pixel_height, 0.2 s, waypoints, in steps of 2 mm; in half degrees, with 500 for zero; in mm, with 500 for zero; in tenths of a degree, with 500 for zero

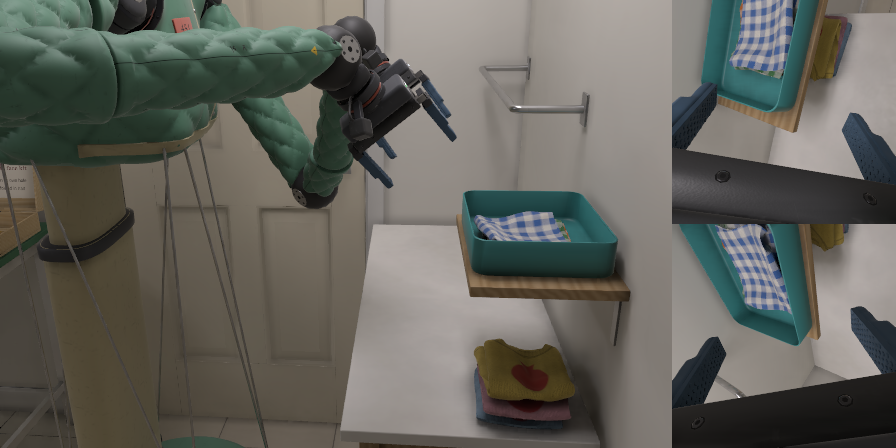R 119 250 982, 62 74 24, -78 62 8, 110. L 140 251 1158, 54 74 -40, -78 62 8, 110. Base. Camera 1477, -1 34 94, 100 2 0

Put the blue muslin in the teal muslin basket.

R419157612500500501501 L419132612500500501500 B500500499
